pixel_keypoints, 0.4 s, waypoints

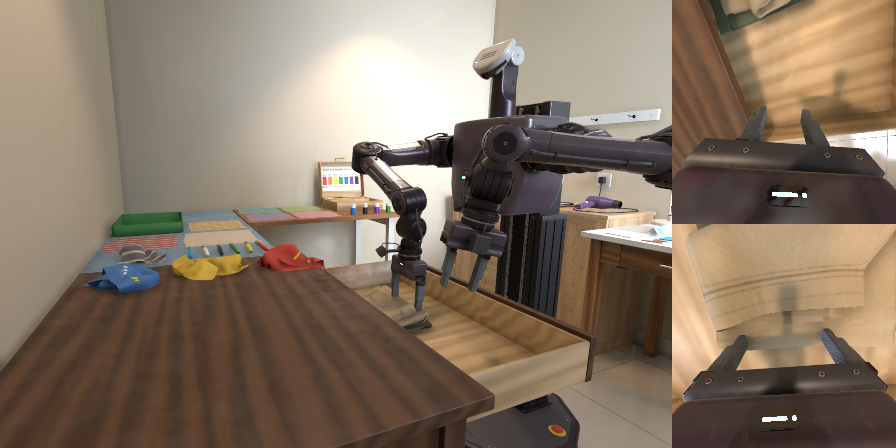R 201 216 1077, -4 99 16, -38 -16 91, 108. L 249 119 762, -21 95 23, 98 20 8, 49. Base. Camera 451, 0 -99 -17

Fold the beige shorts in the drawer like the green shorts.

R571553502 L638502500 B500500500
